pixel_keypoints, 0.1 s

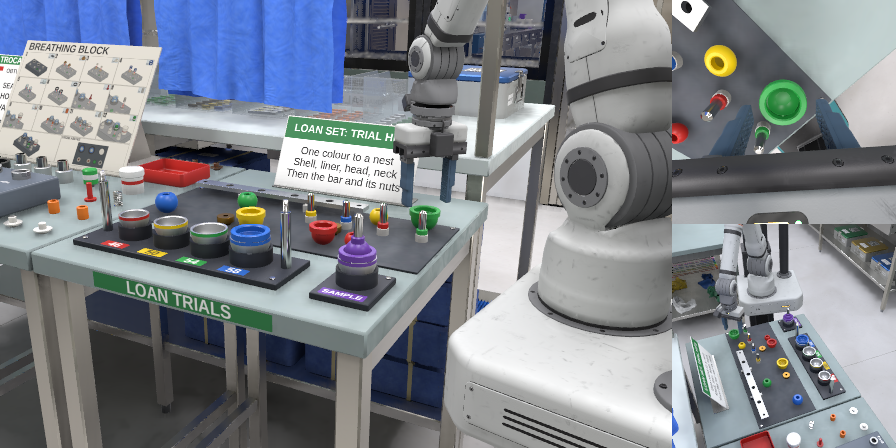R 151 -46 1078, -2 95 32, 92 -11 37, 63. Camera 359, 2 -95 -32

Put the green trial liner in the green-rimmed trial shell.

R594354501567464501610457501
